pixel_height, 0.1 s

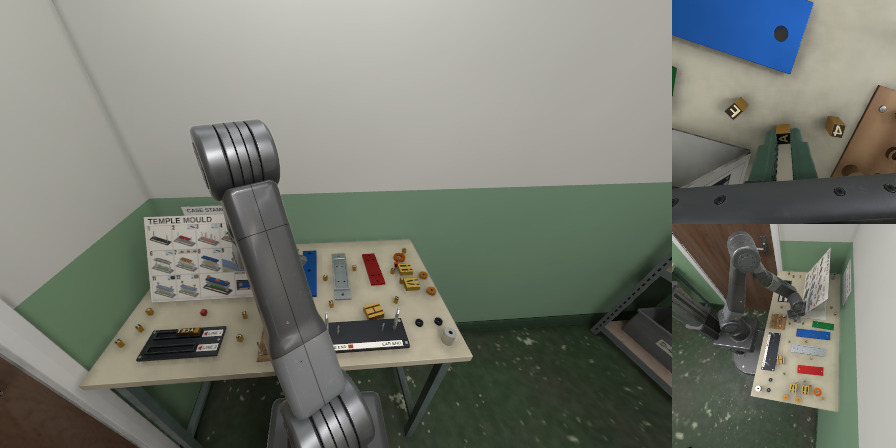R -186 655 523, 0 100 0, 46 1 -89, 12. Base. Camera 678, 0 56 83, 100 0 0

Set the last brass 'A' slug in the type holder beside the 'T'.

R279295034500501500488 B500500500
